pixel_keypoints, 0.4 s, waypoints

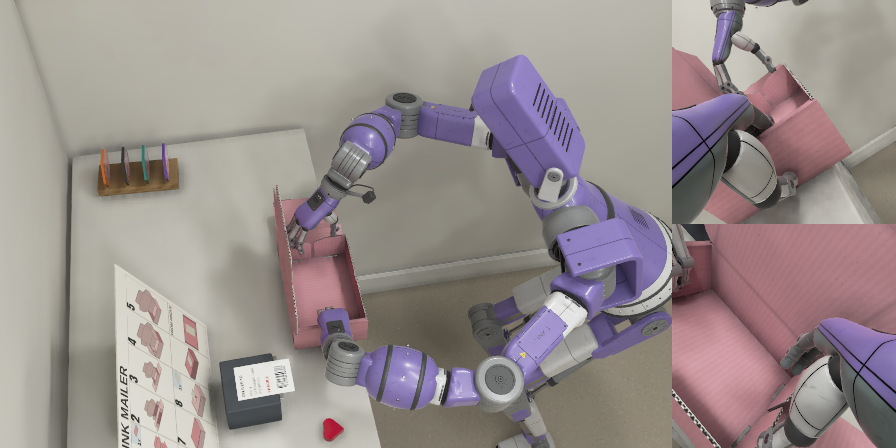R -44 38 1907, 4 62 78, -88 39 -27, 72, tips 14 3 124, 21 90 125, 4 90 125, -13 88 122. L 2 243 1804, -7 38 92, 15 92 -37, 21, tips 15 -36 121, 21 -72 124, 4 -72 125, -13 -73 121. Base. Camera 1559, 1 -65 -76

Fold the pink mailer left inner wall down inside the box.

R476477505496515504463538506t501500500i500500500m500500500r499507500 L500620517500673506497653509t501503501i500498500m500498500r500501500 B500500499
